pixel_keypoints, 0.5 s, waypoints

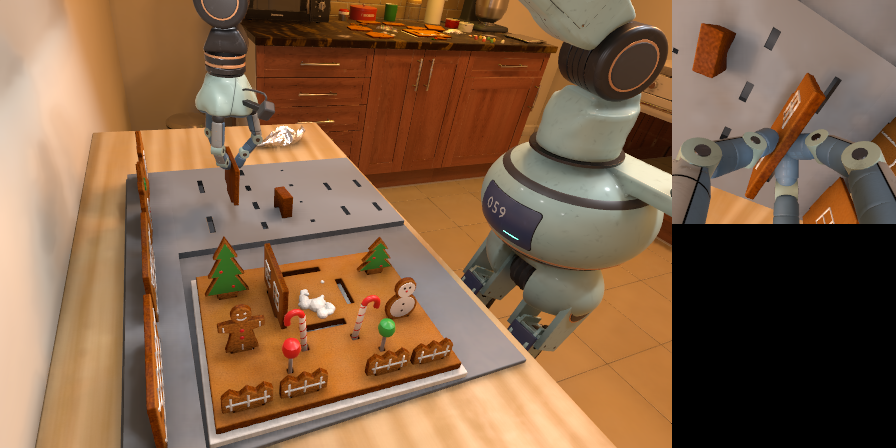R -183 -108 720, -10 83 55, -93 12 -35, 4, tips 0 -13 146, 6 6 143, -6 6 143. Base. Camera 447, 10 -83 -55

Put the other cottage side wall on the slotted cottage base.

R448339379448450388437452389t500513493i490492492m510492492 B499500500
